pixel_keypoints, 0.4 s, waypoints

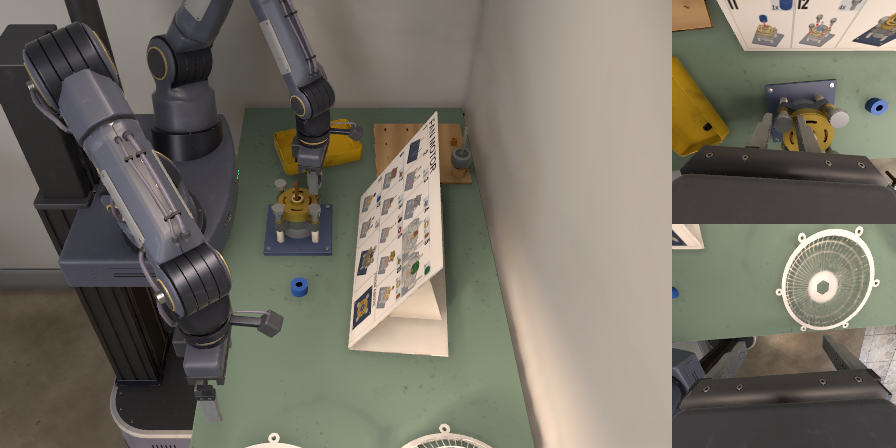R -168 219 937, 0 69 73, 0 73 -69, 110. L -45 -91 1423, 0 69 73, -17 72 -68, 33. Base. Camera 1086, 0 -69 -73

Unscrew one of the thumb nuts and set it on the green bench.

R371655500388669500377789500 L477373500467442508490432493 B500500500
